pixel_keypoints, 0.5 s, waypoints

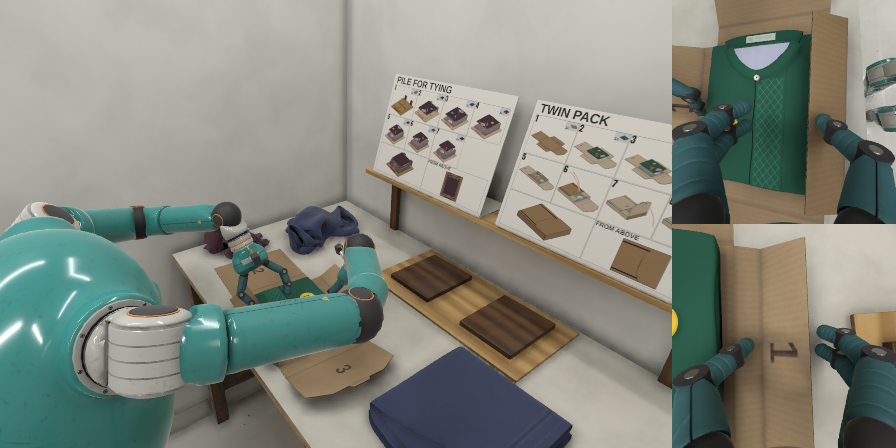R 35 181 1227, -9 53 85, 83 -43 36, 68, tips 0 -42 144, 12 43 145, -12 43 145. L -165 188 1106, 45 89 13, -82 46 -33, 70, tips 0 44 144, 12 -43 146, -12 -43 146. Base. Camera 757, -1 -89 -47

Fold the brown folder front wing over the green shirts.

R514575504495616501525588506t500484500i500500500m500500500 L422551517430624519458600516t500496500i500500500m500500500 B500500500
